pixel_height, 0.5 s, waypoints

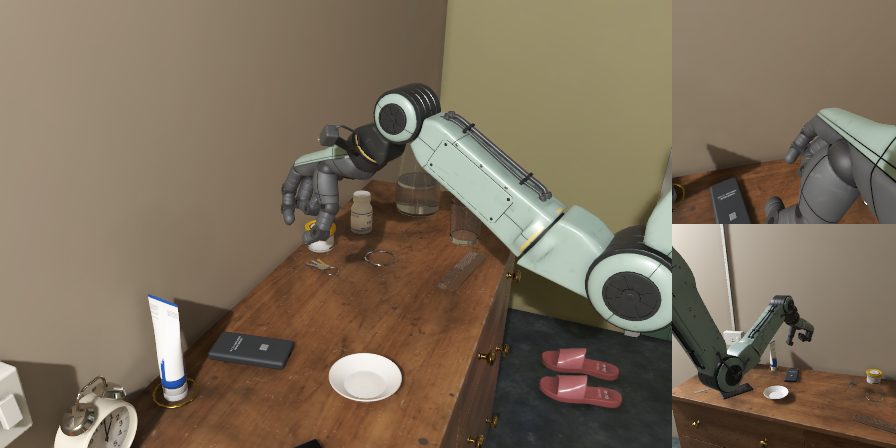R -59 392 821, -34 93 -14, -48 -4 87, 30, tips 20 22 139, 21 89 138, 8 52 87, -13 49 78. Camera 612, 0 42 91, 100 0 0

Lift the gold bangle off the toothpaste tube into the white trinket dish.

R228339078489529515507t500496497i500505500m500500502r500500501
